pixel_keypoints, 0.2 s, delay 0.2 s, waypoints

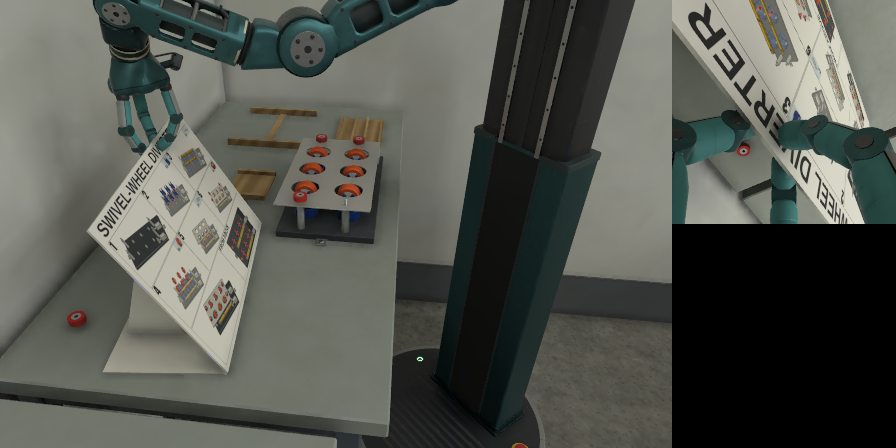R -303 -135 888, 14 88 44, 52 32 -79, 18, tips 0 -23 153, 4 2 148, -21 12 153. Base. Camera 632, 1 -84 -55

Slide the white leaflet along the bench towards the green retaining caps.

R301275498321379491325383505t500500500i495498497m502499499 B500500499
